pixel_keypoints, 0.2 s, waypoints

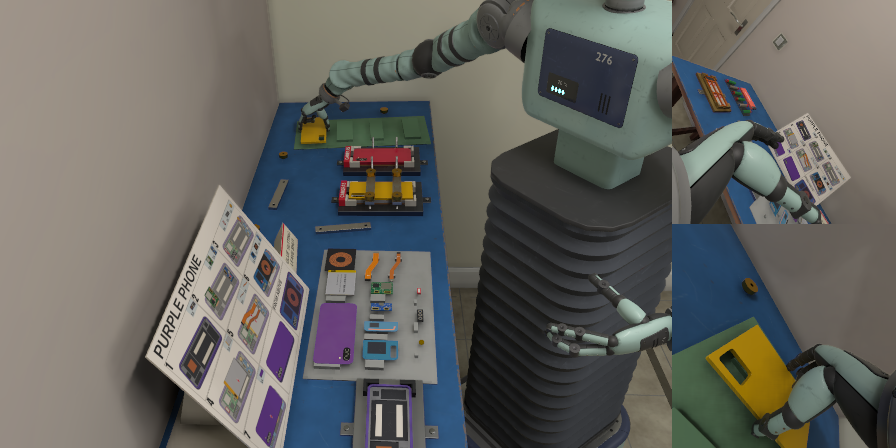R -67 -288 1840, 4 67 74, -100 4 3, 47, tips 13 -2 105, 13 80 106, 6 37 60. L 318 108 809, -69 -45 57, 69 -64 33, 81, tips 13 10 103, 18 -89 104, 3 -89 105. Base. Camera 1688, -5 -81 -59

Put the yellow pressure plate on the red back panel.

R474306499486354499469355499t501523500i501478500m500500497 B500500500
